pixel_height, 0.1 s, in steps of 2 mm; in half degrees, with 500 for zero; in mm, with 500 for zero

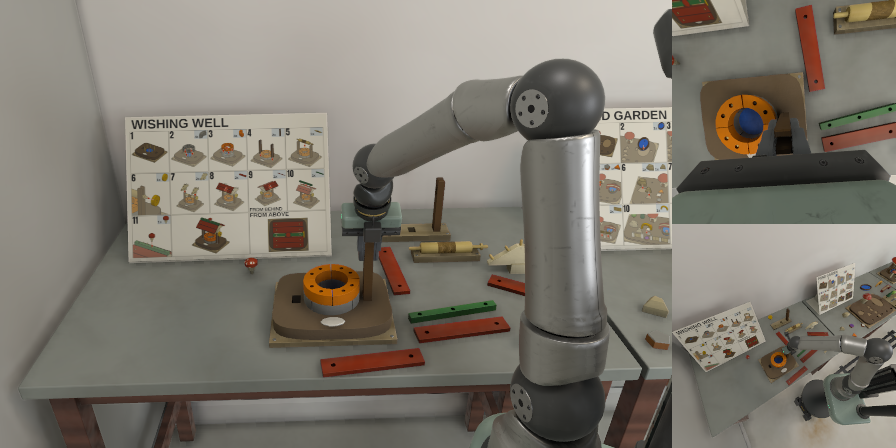R 61 568 909, -1 97 26, 100 1 3, 17. Camera 1611, 0 48 88, 100 1 0

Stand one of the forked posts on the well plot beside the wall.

R367255519500500500489
